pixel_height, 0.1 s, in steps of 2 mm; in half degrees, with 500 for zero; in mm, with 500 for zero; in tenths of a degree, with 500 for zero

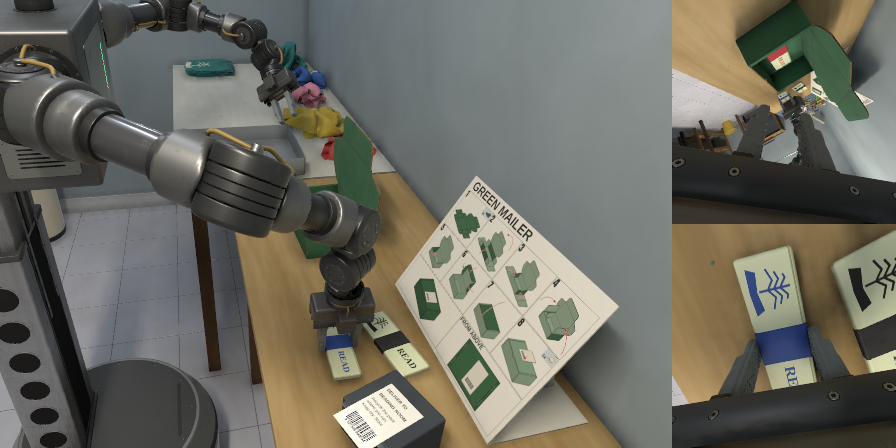R 37 711 733, -3 99 14, 98 0 22, 51. L -111 500 1376, 33 57 -75, 79 -60 -10, 32. Base. Camera 1529, 2 52 85, 100 -5 0

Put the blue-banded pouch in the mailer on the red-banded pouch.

R337333419500500500498 L286115514 B500500500
